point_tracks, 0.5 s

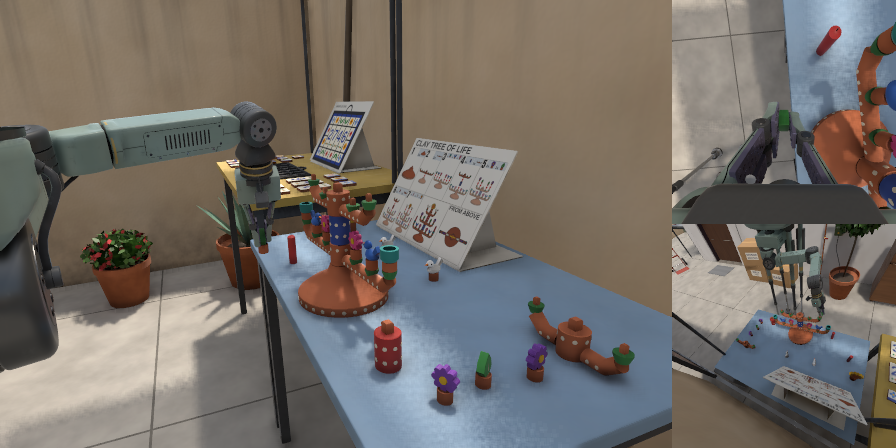R -159 22 917, -3 83 55, 97 -12 23, 11. Base. Camera 408, -5 -96 -29
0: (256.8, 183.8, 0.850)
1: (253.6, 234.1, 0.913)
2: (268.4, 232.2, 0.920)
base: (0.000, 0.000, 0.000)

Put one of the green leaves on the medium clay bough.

0: (274.6, 154.1, 0.835)
1: (272.2, 207.2, 0.899)
2: (281.5, 206.0, 0.904)
